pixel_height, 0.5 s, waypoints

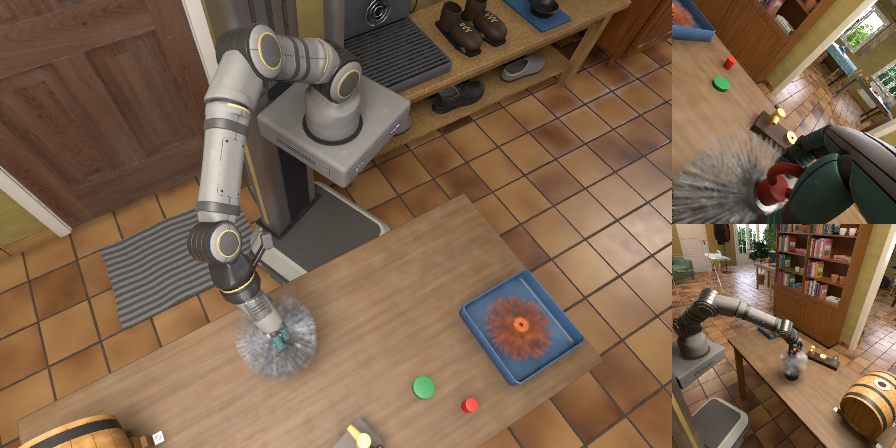R -110 770 212, 0 100 0, 58 0 -81, 52, tips 13 2 105, 18 66 105, 3 66 105. Base. Camera 956, 0 87 49, 100 0 0

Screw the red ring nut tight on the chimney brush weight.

R273327187500500500486t500510500i500496500m500497501 B500500500
